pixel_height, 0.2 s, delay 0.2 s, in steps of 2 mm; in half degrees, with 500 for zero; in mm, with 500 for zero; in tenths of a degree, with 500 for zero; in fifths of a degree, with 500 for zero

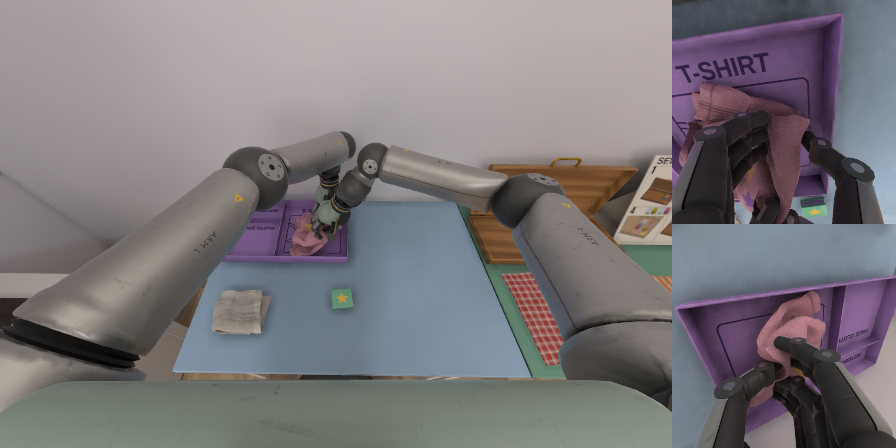R -48 578 429, -40 91 11, -91 -41 2, 3, tips 0 -9 145, 23 -2 146, 0 12 148, -23 -5 142. L -21 617 509, 0 99 -12, 97 -3 -22, 36, tips 0 28 145, 23 -26 147, 0 -26 147, -23 -26 147. Base. Head 0 52. Camera 1451, 0 79 62, 100 0 0

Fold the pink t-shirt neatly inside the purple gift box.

R320229437500500500497t500526485i500489494m500479492r500496498 L329218417500500500486t500492500i500508500m500508500r500508500 B500500500
